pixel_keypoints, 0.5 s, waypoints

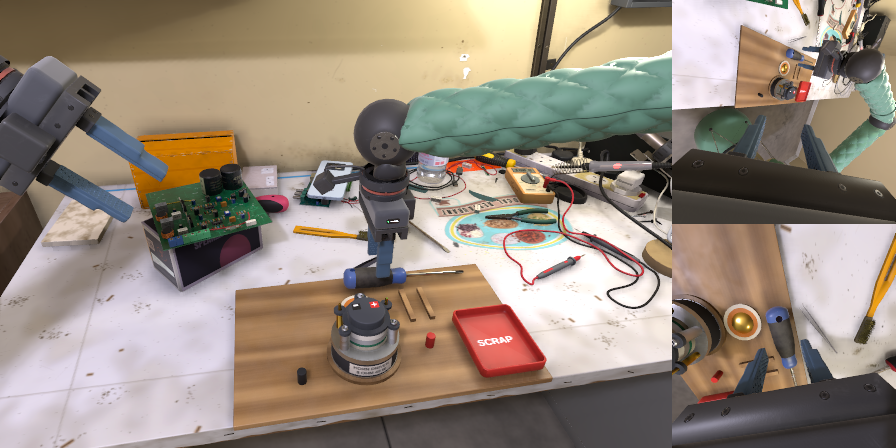R 67 54 708, 0 83 56, -16 -55 82, 46. L -196 -35 442, 69 52 50, 70 -65 -29, 50. Camera 1261, 1 -83 -56

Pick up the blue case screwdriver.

R545464513 L173327501
